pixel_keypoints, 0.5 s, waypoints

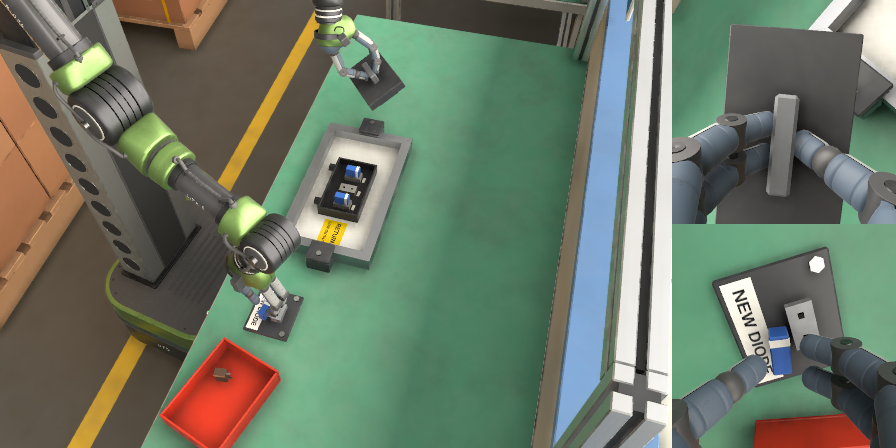R -138 149 1217, 12 63 77, 87 31 -39, 21, tips 0 -20 145, 12 19 147, -12 19 147. L 74 -351 1463, 64 61 46, -75 62 22, 8, tips 0 13 145, 12 -13 146, -12 -12 146. Camera 1114, -5 -60 -80

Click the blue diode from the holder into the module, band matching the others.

R416571509417614511437629511t500500500i500500500m500500500 L497212500527275499535266500t500480491i500519491m500519491
